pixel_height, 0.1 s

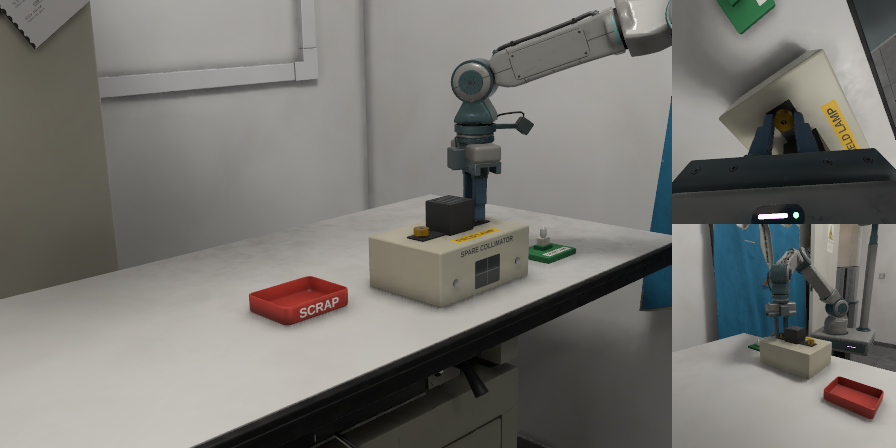R 228 318 1342, 0 100 1, 24 1 -97, 24. Camera 431, -1 24 97, 100 4 0

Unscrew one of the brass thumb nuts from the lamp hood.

R475210112501438499490
